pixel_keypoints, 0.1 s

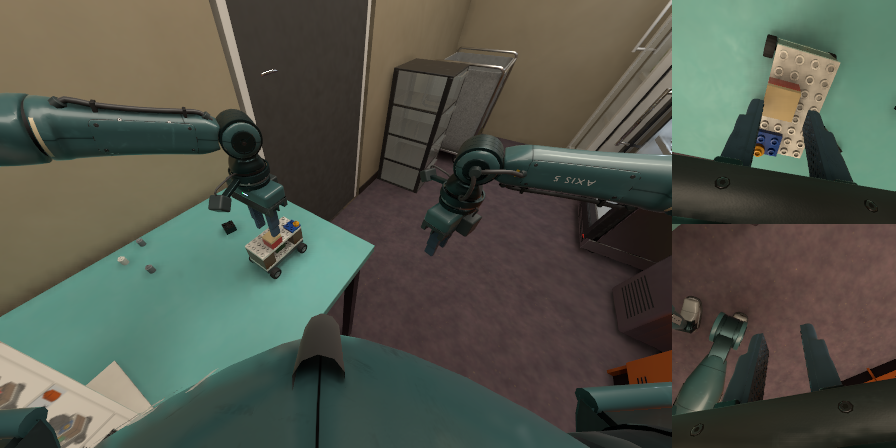R 222 47 495, 1 70 71, 80 -43 42, 30. L -153 5 501, 0 70 71, -83 -39 39, 36. Base. Head -3 46. Camera 500, 0 -70 -72

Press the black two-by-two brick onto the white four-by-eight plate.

R619468500 L406411472410478475435491478
